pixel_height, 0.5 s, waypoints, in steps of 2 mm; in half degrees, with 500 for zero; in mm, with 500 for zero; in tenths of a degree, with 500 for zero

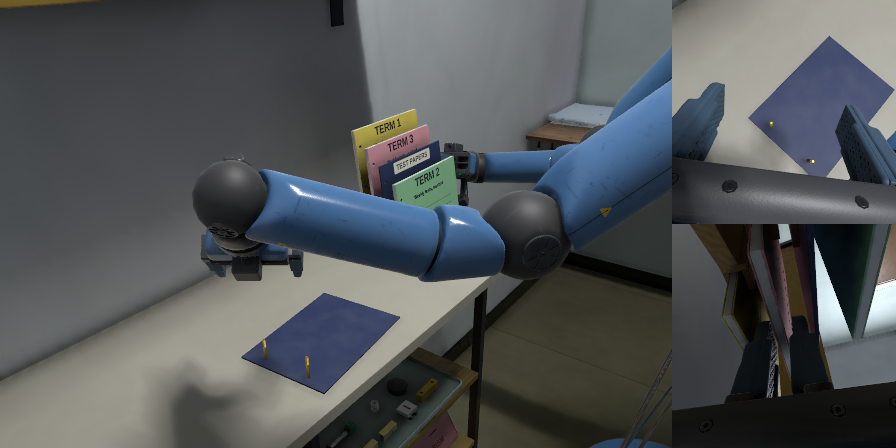R 188 387 1199, -65 -35 -67, 75 -15 -65, 16. L -125 360 684, -3 72 70, 100 5 0, 94. Base. Camera 1336, -2 41 91, 100 5 0

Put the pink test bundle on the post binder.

R429158475500501499484 L258265487
